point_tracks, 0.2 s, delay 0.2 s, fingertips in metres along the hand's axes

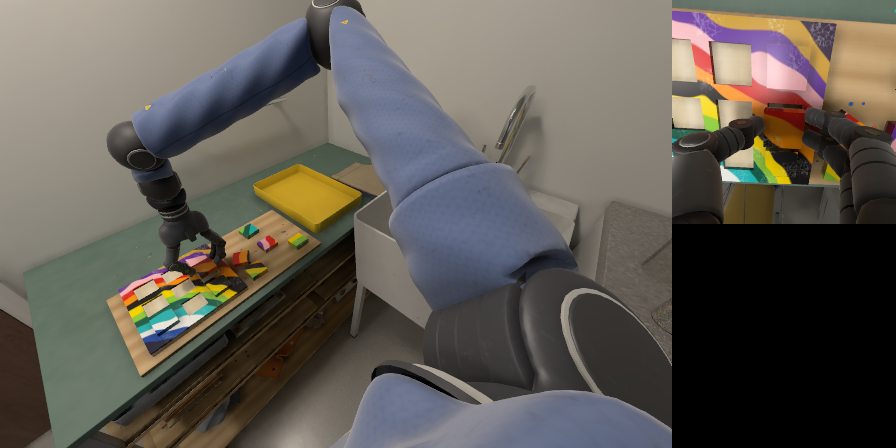R -382 112 713, 0 76 65, 67 -48 56, 45, tips 0 -34 176, 15 33 178, -15 33 178. Head -42 40. Camera 616, 0 -76 -65
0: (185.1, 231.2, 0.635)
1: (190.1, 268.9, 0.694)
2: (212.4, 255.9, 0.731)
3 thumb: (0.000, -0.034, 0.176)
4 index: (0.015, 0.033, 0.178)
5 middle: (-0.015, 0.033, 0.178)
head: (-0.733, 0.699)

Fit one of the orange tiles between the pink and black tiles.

0: (185.9, 232.9, 0.639)
1: (193.3, 268.7, 0.702)
2: (210.5, 258.7, 0.731)
3 thumb: (0.000, -0.025, 0.174)
4 index: (0.015, 0.026, 0.176)
5 middle: (-0.015, 0.026, 0.176)
